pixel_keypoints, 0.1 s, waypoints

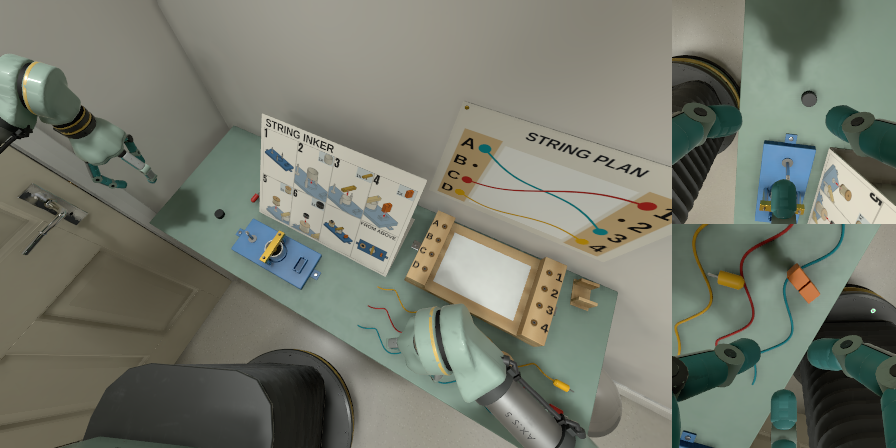R 158 242 588, 8 42 91, -57 76 -30, 35, tips 0 -26 146, 22 13 146, -22 13 147. L -455 -116 683, 8 42 91, -14 -89 42, 60, tips 0 38 146, 33 -19 146, -33 -19 147. Base. Camera 793, -8 -41 -91

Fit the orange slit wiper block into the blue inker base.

R596683494589668495576706495t500501500i500500500m500500500 L259370499303404497299443502i500499500m501501500 B500499500
